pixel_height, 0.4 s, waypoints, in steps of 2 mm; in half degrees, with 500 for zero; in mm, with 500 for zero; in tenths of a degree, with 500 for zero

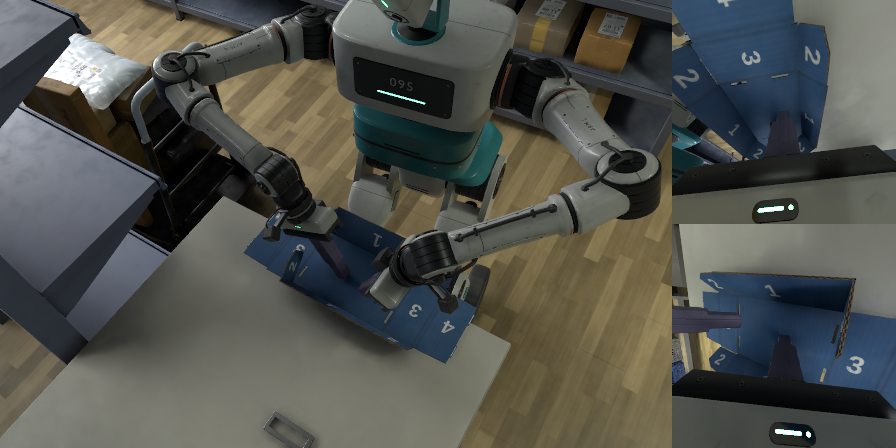R -66 1021 609, 39 88 -26, -73 47 49, 0. L -16 979 541, -41 87 27, -56 -1 -83, 0. Base. Camera 1879, -6 81 58, 100 8 0

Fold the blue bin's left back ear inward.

R341271426500500500501 L372303463499500497501 B500500500
